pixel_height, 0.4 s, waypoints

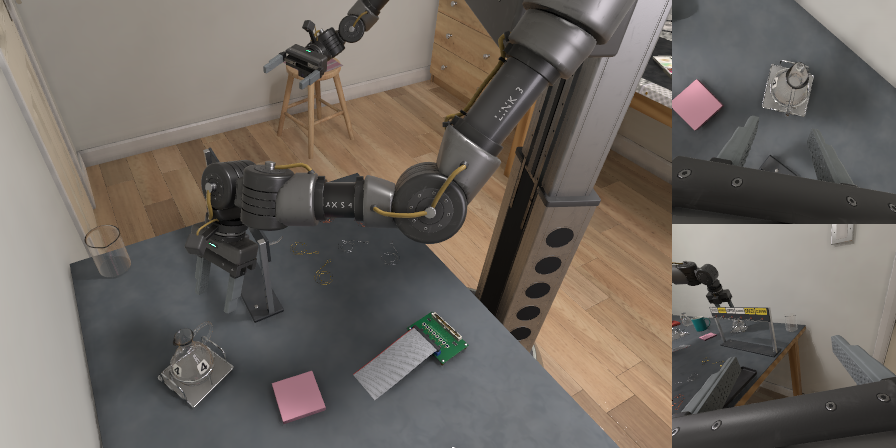R -134 590 1254, -56 8 -83, -83 -11 55, 110. L -206 664 557, -22 93 -31, -81 0 58, 60. Base. Camera 816, 0 67 75, 100 0 0

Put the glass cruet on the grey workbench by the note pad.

R284075227 L214300141500500500489 B500500500
